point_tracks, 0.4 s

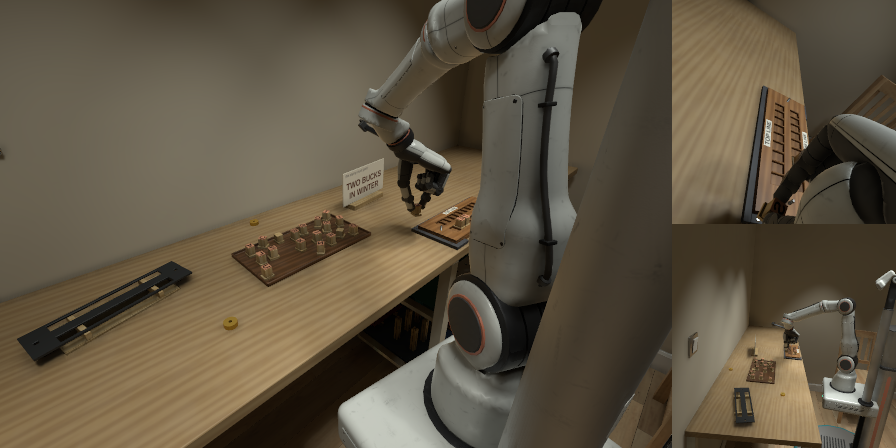R 220 -55 914, 3 89 46, 92 -20 34, 2, tips 23 50 176, 23 83 178, 9 63 89, -14 61 80, -31 59 72. Base. Camera 1264, -2 -89 -46
0: (420.2, 159.5, 0.859)
1: (412.7, 203.4, 0.910)
2: (419.7, 201.9, 0.917)
3: (0.023, 0.050, 0.176)
4: (0.023, 0.083, 0.178)
5: (0.009, 0.063, 0.089)
6: (-0.014, 0.061, 0.080)
7: (-0.031, 0.059, 0.072)
base: (0.000, 0.000, 0.000)

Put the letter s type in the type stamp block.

0: (444.8, 159.8, 0.878)
1: (437.5, 202.8, 0.928)
2: (442.0, 200.8, 0.939)
3: (0.025, 0.065, 0.171)
4: (0.025, 0.067, 0.172)
5: (0.009, 0.063, 0.090)
6: (-0.014, 0.061, 0.079)
7: (-0.030, 0.059, 0.073)
